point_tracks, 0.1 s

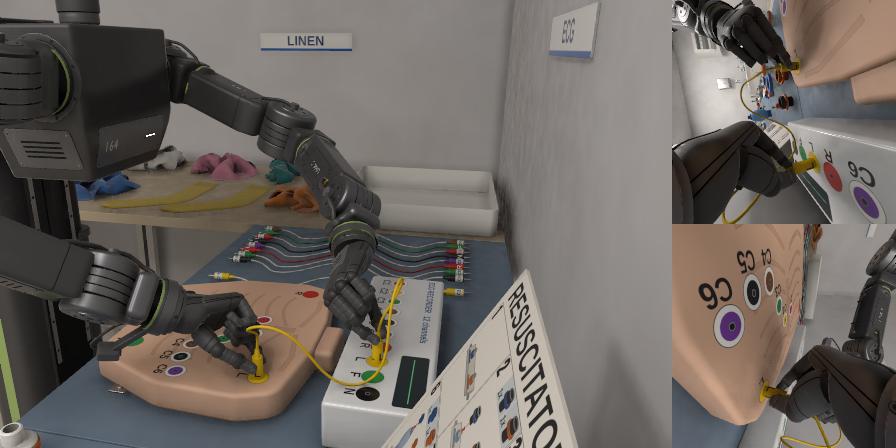R -101 169 686, 72 69 -6, 38 -32 87, 0, tips 14 30 104, 13 49 106, 5 37 53, -8 36 47, -19 35 43. L 49 135 681, 57 75 -32, 68 -22 70, 0, tips 12 -32 104, 14 -46 106, 6 -38 53, -9 -35 47, -18 -35 43. Base. Camera 431, 0 -95 -30
0: (184.9, 291.8, 0.694)
1: (248.9, 364.2, 0.678)
2: (257.2, 355.6, 0.695)
3: (0.014, 0.030, 0.104)
4: (0.013, 0.049, 0.106)
5: (0.005, 0.037, 0.053)
6: (-0.008, 0.036, 0.047)
7: (-0.019, 0.035, 0.043)
10: (319.7, 257.0, 0.719)
11: (379.9, 330.0, 0.688)
12: (369.7, 335.8, 0.674)
13: (0.012, -0.032, 0.104)
14: (0.014, -0.046, 0.106)
15: (0.006, -0.038, 0.053)
16: (-0.009, -0.035, 0.047)
17: (-0.018, -0.035, 0.043)
base: (0.000, 0.000, 0.000)

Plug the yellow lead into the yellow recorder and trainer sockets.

0: (185.8, 291.3, 0.694)
1: (249.4, 364.3, 0.677)
2: (257.7, 355.7, 0.695)
3: (0.015, 0.034, 0.102)
4: (0.014, 0.044, 0.104)
7: (-0.018, 0.035, 0.043)
10: (320.4, 257.7, 0.718)
11: (380.7, 331.2, 0.687)
12: (370.4, 337.1, 0.673)
13: (0.013, -0.035, 0.102)
14: (0.015, -0.042, 0.103)
15: (0.006, -0.037, 0.057)
16: (-0.009, -0.035, 0.049)
17: (-0.018, -0.035, 0.044)
